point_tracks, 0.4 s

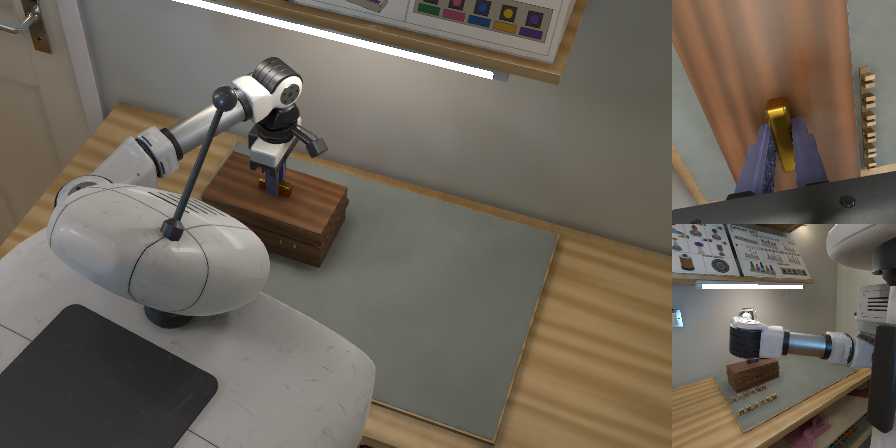R -106 -70 1645, -6 68 73, -37 66 -65, 16. Base. Camera 1303, 1 -66 -75
0: (275.2, 131.4, 1.557)
1: (278.8, 176.5, 1.656)
2: (270.4, 189.4, 1.633)
base: (0.000, 0.000, 0.000)

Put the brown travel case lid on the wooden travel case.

0: (271.1, 135.5, 1.558)
1: (275.4, 181.8, 1.654)
2: (270.7, 189.3, 1.641)
